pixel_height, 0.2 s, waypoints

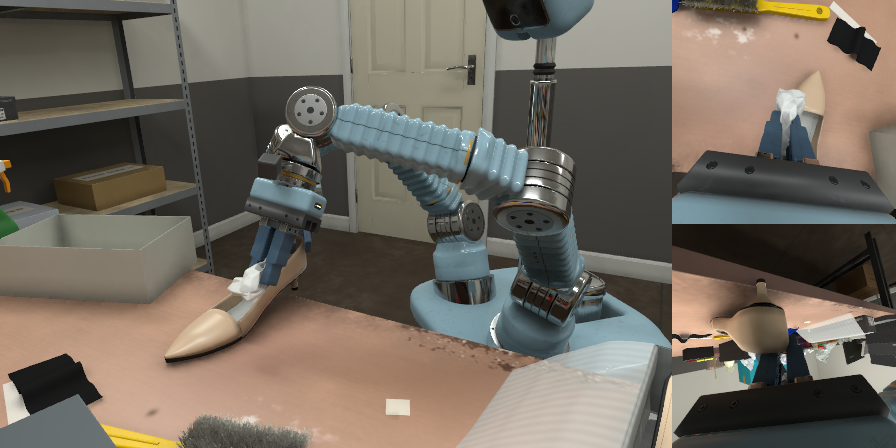R -72 282 749, 13 52 -84, 99 0 15, 13. L -111 276 620, -35 87 -36, -85 -13 51, 13. Camera 370, -2 32 95, 100 5 0

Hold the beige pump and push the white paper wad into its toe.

R306248088499496500487 L254275095508502488499
